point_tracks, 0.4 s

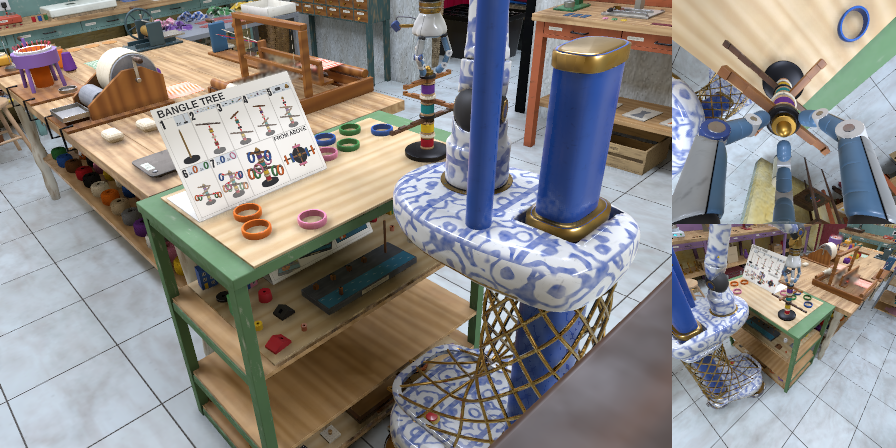R 256 -432 1549, 6 85 52, 61 -44 66, 39, tips 0 -27 147, 24 14 147, -24 14 147. Base. Camera 1560, -7 -86 -51
0: (428.7, 22.1, 1.487)
1: (421.9, 69.8, 1.530)
2: (432.6, 64.4, 1.569)
3: (0.000, -0.027, 0.147)
4: (0.024, 0.014, 0.147)
5: (-0.024, 0.014, 0.147)
base: (0.000, 0.000, 0.000)

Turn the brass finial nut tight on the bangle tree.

0: (428.5, 22.2, 1.488)
1: (423.8, 69.9, 1.529)
2: (430.6, 64.5, 1.570)
3: (0.000, -0.024, 0.147)
4: (0.021, 0.012, 0.147)
5: (-0.022, 0.012, 0.147)
